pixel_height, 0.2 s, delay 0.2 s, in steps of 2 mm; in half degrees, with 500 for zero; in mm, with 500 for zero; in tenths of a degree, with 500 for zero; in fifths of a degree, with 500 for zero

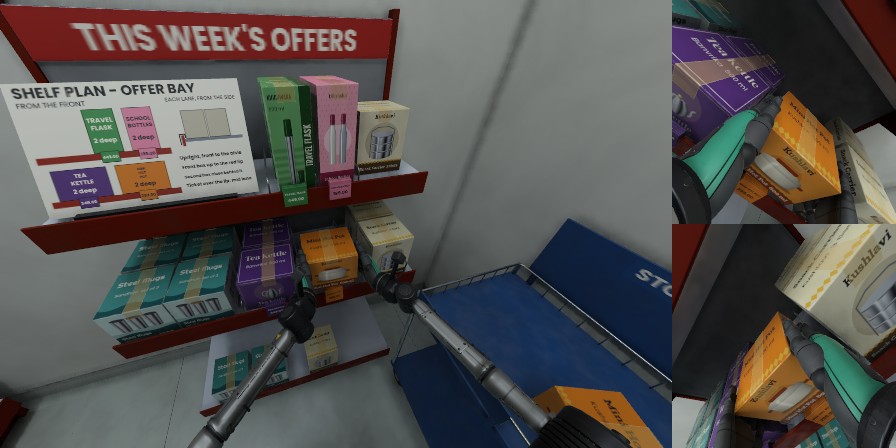R 10 505 469, -97 10 23, 24 22 94, 30, tips 55 104 74, 27 143 97, 5 154 101, -18 145 97, -47 120 86. L -31 504 457, 67 22 71, 75 -17 -64, 26, tips 52 -105 74, 29 -139 101, 4 -154 102, -18 -145 98, -40 -123 85. Base. Head 0 36. Camera 1427, 0 61 79, 100 0 0

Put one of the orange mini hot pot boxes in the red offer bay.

R340258466500500499499t500500500i500500500m500499501r501500497l507503499 L326263462501502499496t498500500i503505505m500501501r500498497 B500500500
